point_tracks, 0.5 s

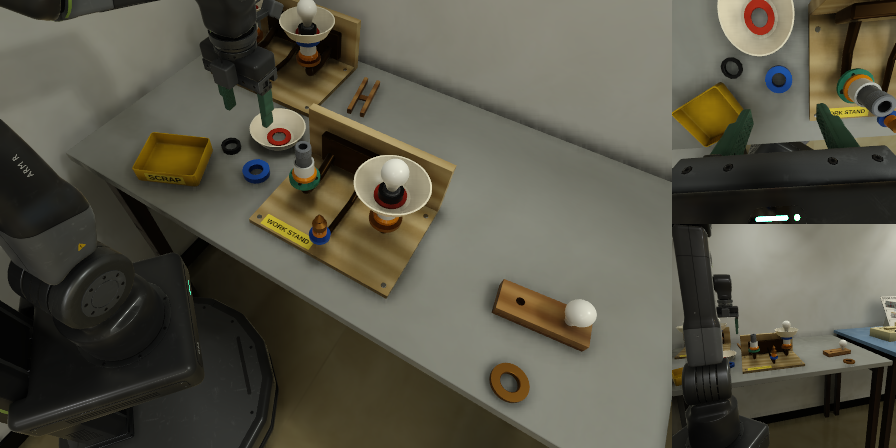R -153 -199 718, -2 56 83, 85 44 -28, 71. Camera 661, 2 -56 -83
0: (234.9, 46.3, 0.619)
1: (226.8, 99.7, 0.731)
2: (268.4, 119.0, 0.705)

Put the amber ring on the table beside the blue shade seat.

0: (287.0, 63.8, 0.580)
1: (271.9, 118.4, 0.691)
2: (313.3, 137.6, 0.668)
